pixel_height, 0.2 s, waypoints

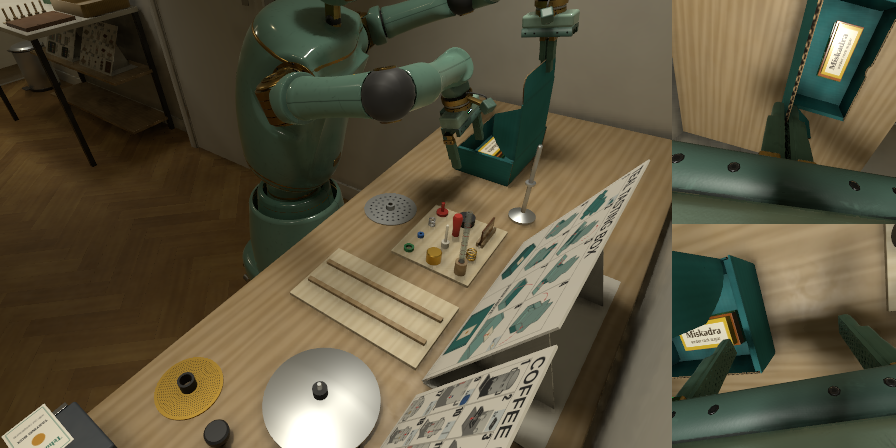R 292 560 951, 30 96 -1, -61 18 -77, 110. L 486 408 1062, 13 99 -10, -76 16 63, 2. Base. Camera 666, -4 63 77, 100 6 0

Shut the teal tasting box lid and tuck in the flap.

R470159082514498506500 L546067255500500500498 B500500500
